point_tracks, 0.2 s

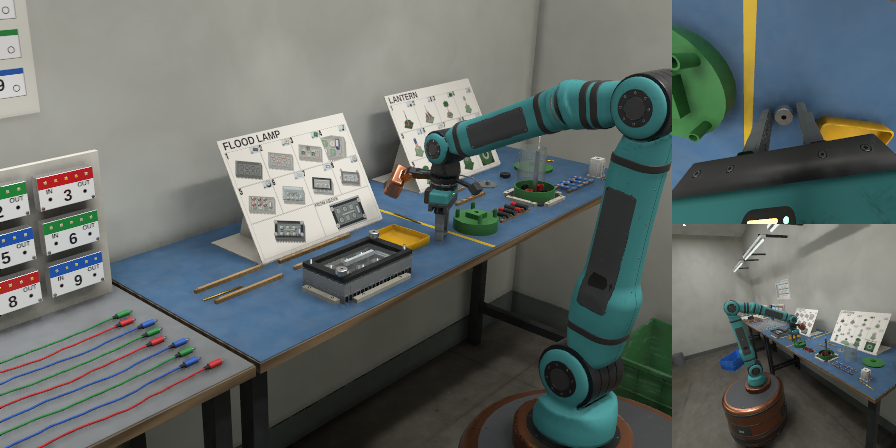R 263 23 1947, 0 94 35, -37 33 -87, 35. Base. Camera 730, 1 -93 -36
0: (443.0, 186.4, 1.905)
1: (443.1, 228.5, 1.971)
2: (437.7, 235.9, 1.923)
base: (0.000, 0.000, 0.000)

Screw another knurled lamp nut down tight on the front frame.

0: (442.8, 186.4, 1.905)
1: (441.3, 230.9, 1.956)
2: (439.3, 233.6, 1.938)
